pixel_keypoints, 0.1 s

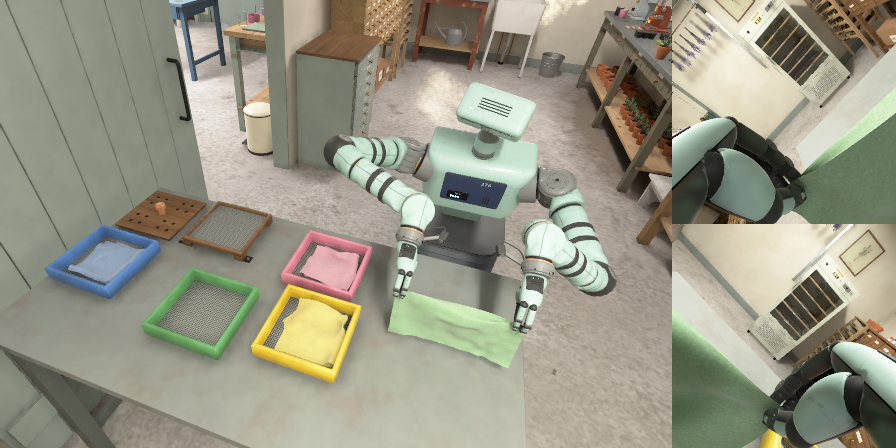R 152 159 911, -14 92 37, -30 32 -90, 0, tips 13 35 103, 17 46 104, 3 47 103. L 395 220 853, -14 92 37, 29 -32 90, 0, tips 14 -34 103, 18 -46 104, 4 -47 104. Base. Camera 858, 4 -77 -63

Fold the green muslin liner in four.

R574539509563604505562610505t501507497i500494498m500499500 L695585509676654502678659509t500493497i500506498m500502499 B500500500
